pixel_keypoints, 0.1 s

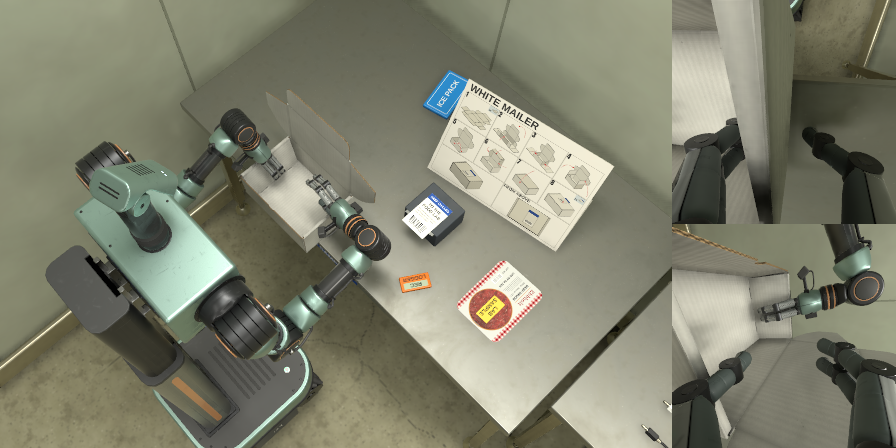R -45 -81 1913, -57 -54 62, -25 -60 -76, 72, tips 0 -45 145, 12 44 147, -12 44 147. L -185 -164 2083, 27 36 90, -65 -62 44, 42, tips 0 29 145, 12 -31 147, -12 -30 147. Base. Camera 2672, -4 -40 -92

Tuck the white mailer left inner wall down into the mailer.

R508492506486471506477436502t500491499i500500500m500500500 L418382501428403500440420502t500495500i500502499m500501500 B500500500
